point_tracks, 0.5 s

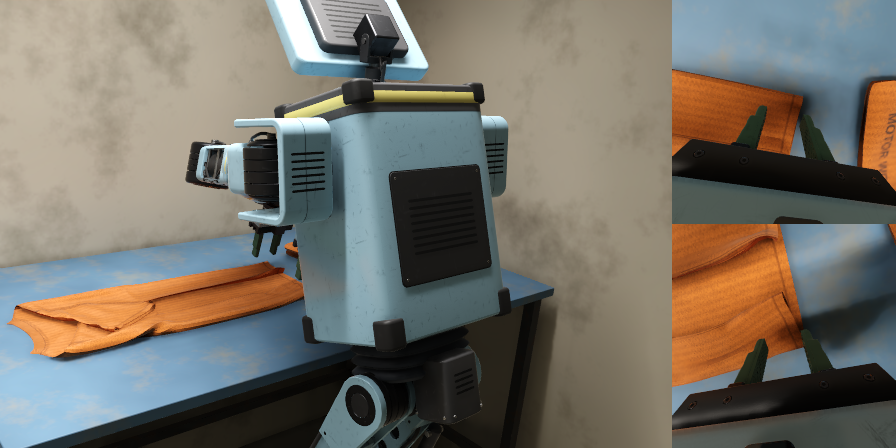R -68 122 1693, -25 87 43, 78 -9 62, 46. L -194 72 1837, -25 86 45, 78 -10 62, 46. Base. Camera 1437, 8 -96 -27
0: (319.1, 230.3, 1.641)
1: (297.0, 273.5, 1.673)
2: (318.3, 270.0, 1.714)
10: (273.1, 211.5, 1.784)
11: (273.8, 248.2, 1.858)
12: (253.3, 251.1, 1.817)
base: (0.000, 0.000, 0.000)

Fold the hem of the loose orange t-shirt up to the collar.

0: (319.3, 231.2, 1.641)
1: (297.2, 274.3, 1.673)
2: (318.1, 270.5, 1.715)
10: (273.8, 212.5, 1.786)
11: (274.5, 249.2, 1.861)
12: (254.0, 252.1, 1.819)
